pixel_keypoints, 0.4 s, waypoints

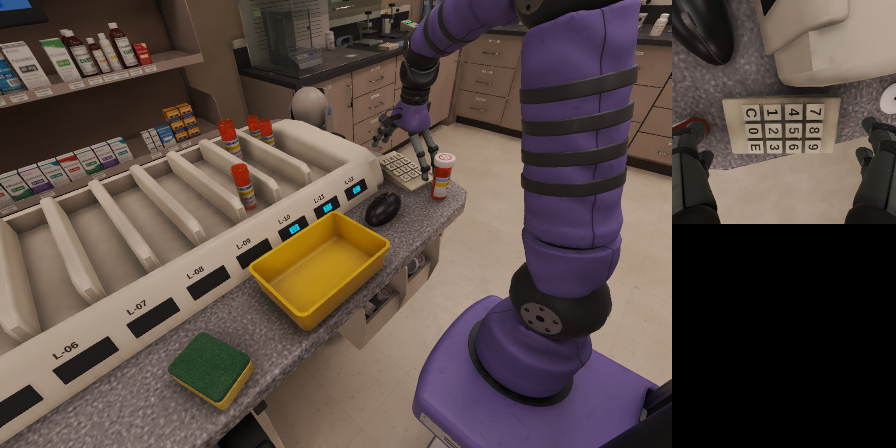R 169 -163 772, 0 71 71, -57 -58 58, 126, tips 18 -90 136, 18 89 137, -18 89 137, -18 -89 137. Camera 1430, -6 -77 -64

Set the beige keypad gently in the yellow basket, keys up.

R573354529t500503503i500497502m500497502r500503502
